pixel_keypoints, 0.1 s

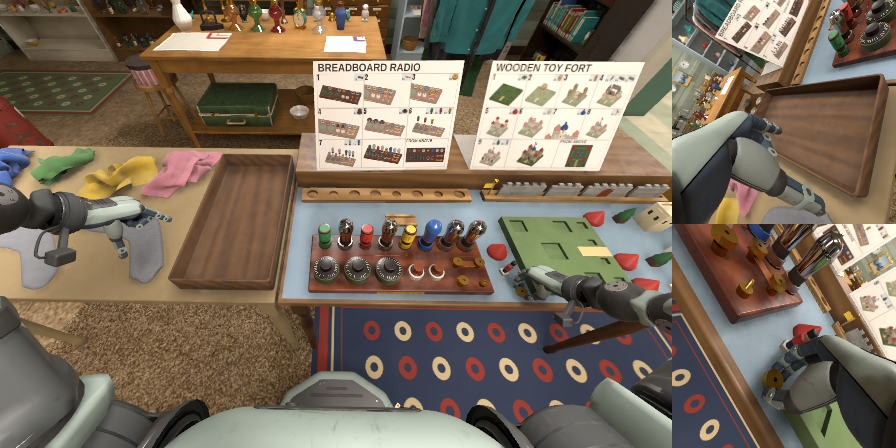R 480 170 652, 0 60 80, -25 -78 58, 18, tips 13 23 104, 20 54 105, 5 52 105, -8 36 46. L -377 22 506, 0 59 81, -52 69 -51, 61, tips 12 11 103, 13 -89 104, 5 -36 62, -9 -34 55. Base. Camera 1397, 0 -59 -80

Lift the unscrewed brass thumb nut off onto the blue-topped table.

R717566500691610497679586503t500499500i500501500m500501500r500500500 L267454500291540497329493503t500500500i500499500m500500500r500500500 B500500500
